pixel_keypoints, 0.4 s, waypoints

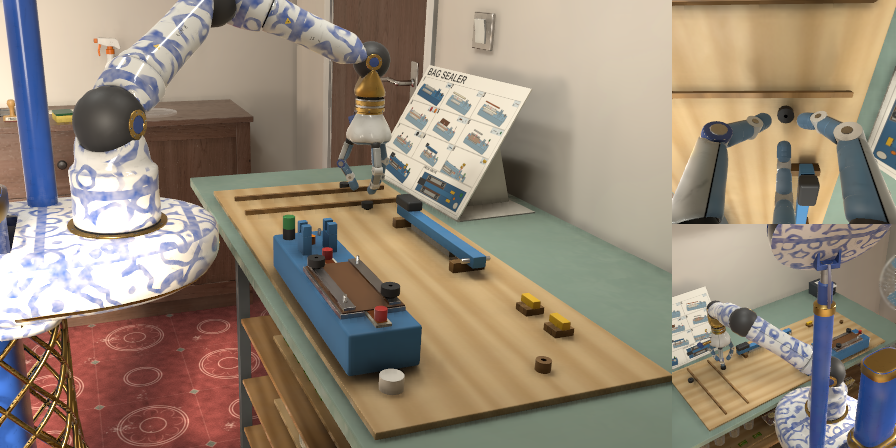R 64 -82 1507, -2 95 31, 98 8 -18, 35, tips 0 -25 147, 22 13 147, -22 13 147. Base. Camera 470, 2 -95 -32

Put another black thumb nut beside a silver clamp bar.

R533370505517452506546456505t500501500i499500499m500500500
